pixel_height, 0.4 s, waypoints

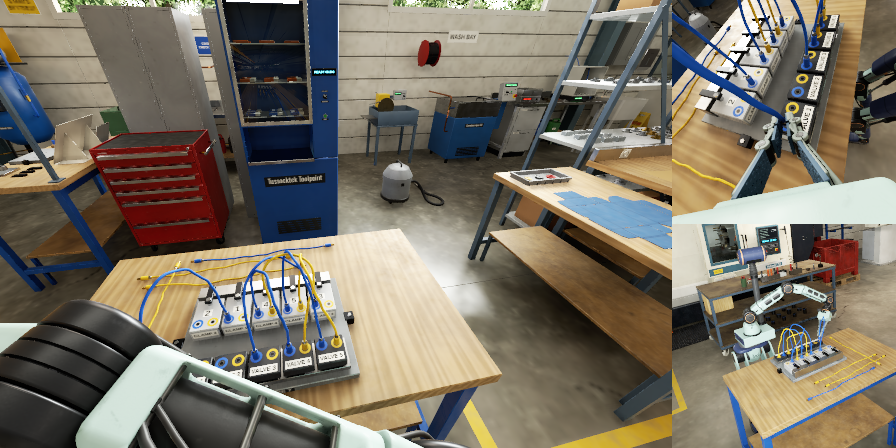R -364 558 296, 53 70 48, 65 2 -76, 9. Base. Head -12 33. Camera 669, 0 55 83, 100 0 0

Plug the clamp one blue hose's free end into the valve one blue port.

R170358119488500514492 B500500500
